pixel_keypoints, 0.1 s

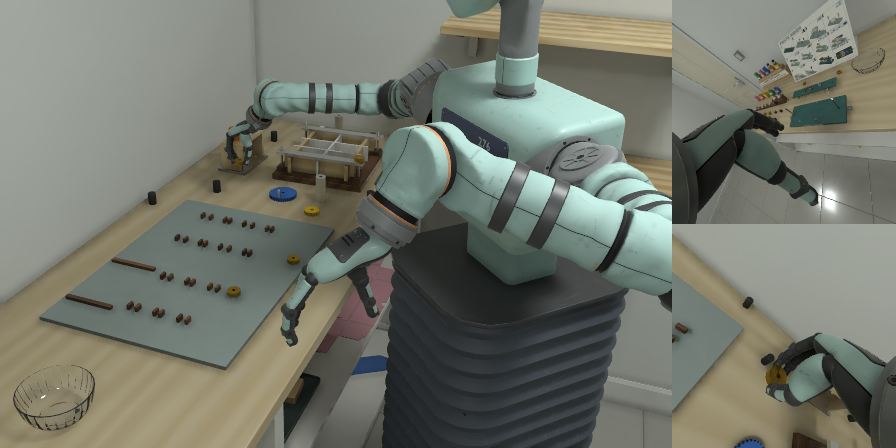R -239 -160 1790, -2 88 47, -86 -25 44, 19, tips 13 23 104, 21 55 105, 5 54 105. L -4 105 784, -2 88 48, 91 -19 38, 81, tips 13 10 103, 18 -89 104, 3 -90 105. Base. Camera 828, 2 -88 -48

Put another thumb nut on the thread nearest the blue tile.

R414325522420394523413391520t503525491i497486495m500490496 L497498500 B500500500
